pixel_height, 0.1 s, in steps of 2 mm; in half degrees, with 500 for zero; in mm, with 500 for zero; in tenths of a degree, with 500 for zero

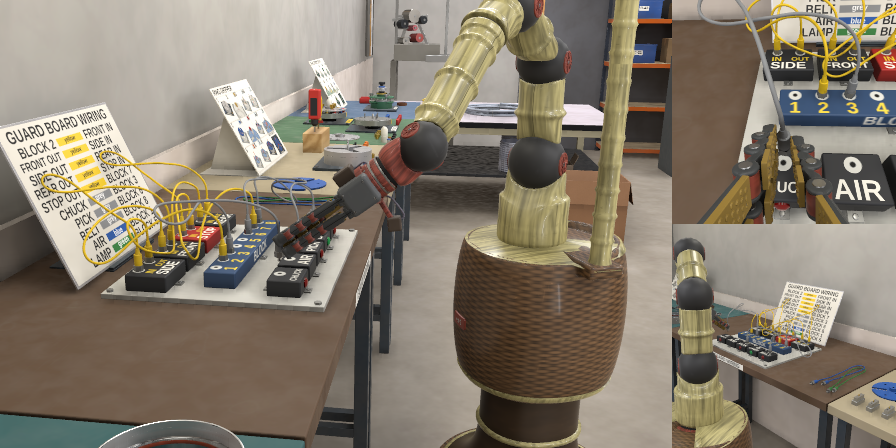R -77 362 1201, -80 60 6, 8 0 100, 13. Base. Camera 1322, 0 27 96, 100 -1 0

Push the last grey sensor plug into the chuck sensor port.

R289247474499501500488
